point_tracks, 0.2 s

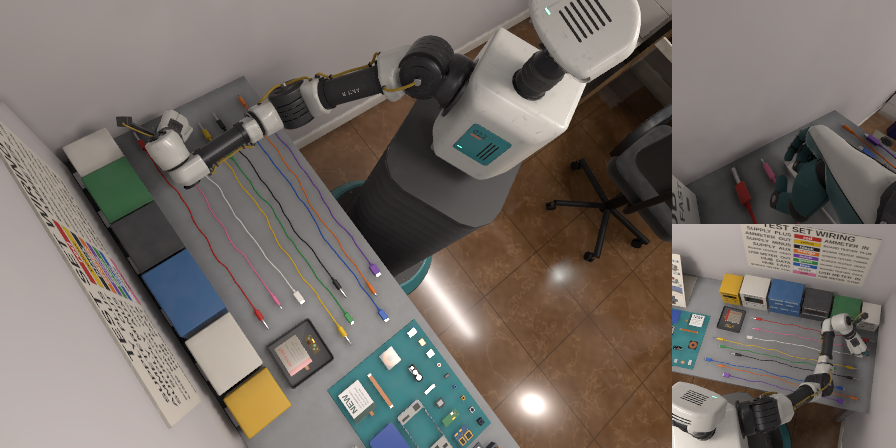R -467 -244 1130, -56 12 82, 30 -89 34, 11, tips 17 28 106, 17 66 108, 6 43 74, -10 40 66, -21 39 60. Base. Camera 1118, 18 -29 -94
0: (171.7, 117.6, 1.032)
1: (158.2, 136.8, 1.125)
2: (163.3, 127.3, 1.136)
3: (0.017, 0.028, 0.106)
4: (0.017, 0.066, 0.108)
5: (0.006, 0.043, 0.074)
6: (-0.010, 0.040, 0.066)
7: (-0.021, 0.039, 0.060)
base: (0.000, 0.000, 0.000)

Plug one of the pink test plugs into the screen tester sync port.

0: (167.8, 118.1, 1.042)
1: (154.6, 137.4, 1.134)
2: (160.0, 127.5, 1.145)
3: (0.017, 0.027, 0.106)
4: (0.017, 0.067, 0.108)
